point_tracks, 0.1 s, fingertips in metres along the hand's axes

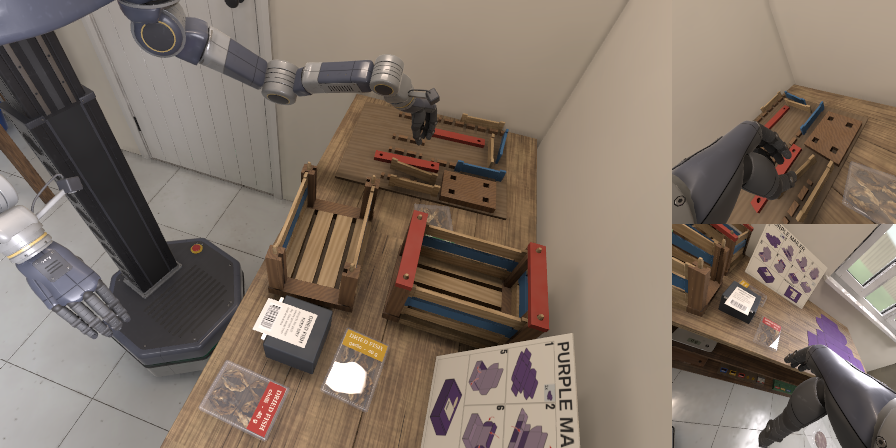R -416 135 667, -7 62 78, 82 48 -31, 96, tips 15 -12 123, 21 106 124, 4 106 125, -13 107 122, -28 104 102. L 233 -232 1010, 15 73 67, -70 55 -45, 18, tips 15 -30 124, 21 -64 126, 4 -63 126, -13 -64 122, -28 -65 110. Base. Camera 826, 6 -62 -78
0: (65.5, 263.5, 0.572)
1: (79.0, 282.4, 0.685)
2: (120.2, 318.2, 0.649)
3 thumb: (0.015, -0.012, 0.123)
4 index: (0.021, 0.106, 0.124)
5 middle: (0.004, 0.106, 0.125)
6 ring: (-0.013, 0.107, 0.122)
7 little: (-0.028, 0.104, 0.102)
10: (422.4, 93.4, 0.929)
11: (417.7, 139.6, 1.001)
12: (426.3, 133.2, 1.018)
13 thumb: (0.015, -0.030, 0.124)
14 index: (0.021, -0.064, 0.126)
15 middle: (0.004, -0.063, 0.126)
16 ring: (-0.013, -0.064, 0.122)
17 little: (-0.028, -0.065, 0.110)
base: (0.000, 0.000, 0.000)

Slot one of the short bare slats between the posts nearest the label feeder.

0: (65.5, 263.5, 0.572)
1: (79.0, 282.4, 0.684)
2: (120.3, 318.2, 0.648)
10: (430.0, 99.3, 0.963)
11: (426.4, 143.4, 1.035)
12: (433.4, 136.2, 1.054)
13 thumb: (0.015, -0.029, 0.124)
14 index: (0.021, -0.064, 0.125)
17 little: (-0.028, -0.066, 0.110)
